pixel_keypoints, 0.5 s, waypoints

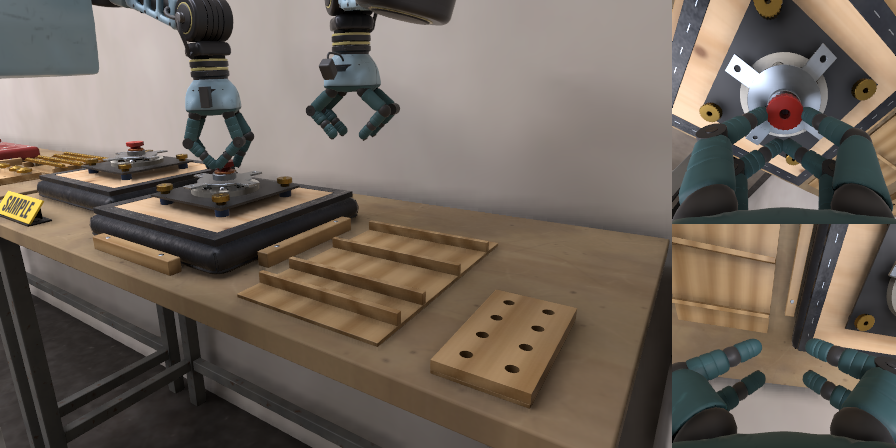R 28 -134 783, 3 95 30, -89 -11 43, 38, tips 19 -27 112, 19 27 111, -19 27 111, -19 -27 111. L -193 -103 805, 4 95 30, 100 -3 -3, 30, tips 19 24 130, 19 -23 130, -19 -7 125, -19 5 125. Base. Camera 255, -3 -95 -30

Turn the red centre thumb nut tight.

R514259500t500500500i500501500m500500500r500500500 L368295511380408494372403526t500483494i500528488m500509495r500491496
